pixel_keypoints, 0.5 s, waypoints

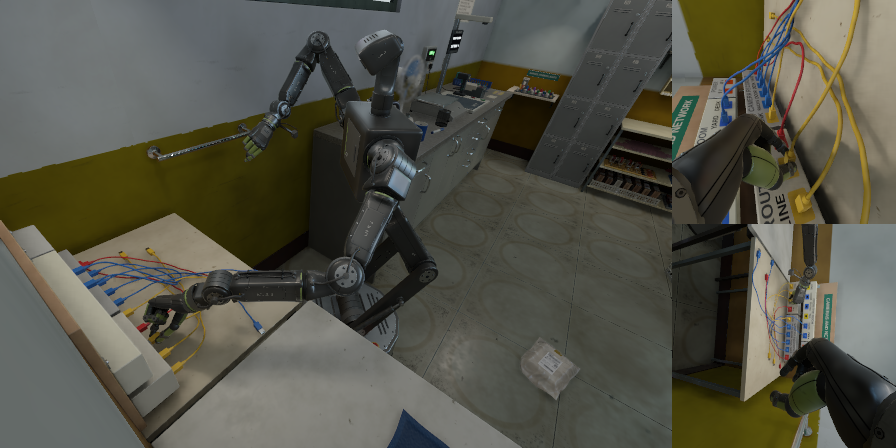R -340 -260 1171, -74 58 35, 10 61 -79, 13, tips 15 27 125, 15 67 125, 6 44 74, -10 40 66, -22 39 59. L -447 276 754, -50 86 -7, 79 42 -45, 2, tips 17 -34 124, 16 -58 126, 6 -46 63, -10 -43 56, -22 -42 51. Base. Camera 763, 9 -80 -59

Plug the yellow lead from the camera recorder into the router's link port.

R432367499412397496411400504t500500500i500500500m500500500r500500500l500500500 L346607491320672491317667489t504466483i507534481m500500500r500500500l500500500 B500500500
